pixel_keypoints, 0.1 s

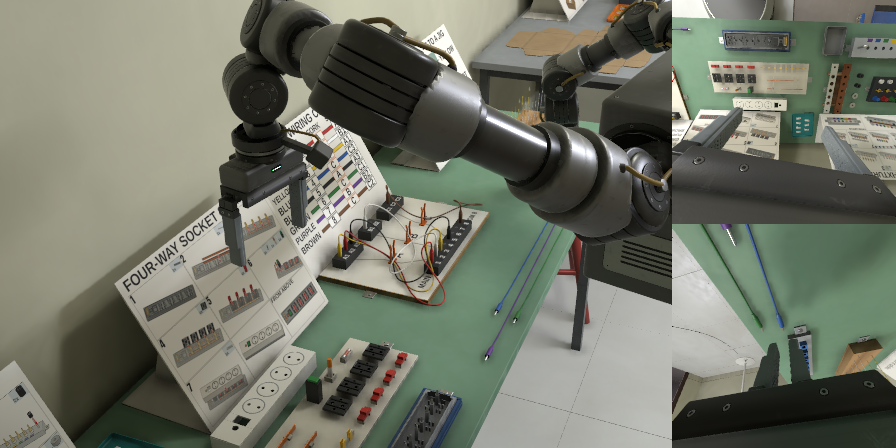R 561 -148 2082, 27 54 80, -89 -19 42, 15. L -89 16 1139, 5 87 49, -62 41 -67, 110. Base. Camera 998, -5 -87 -49

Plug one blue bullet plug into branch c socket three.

R724376500735417503721414503 L425395500 B500500500
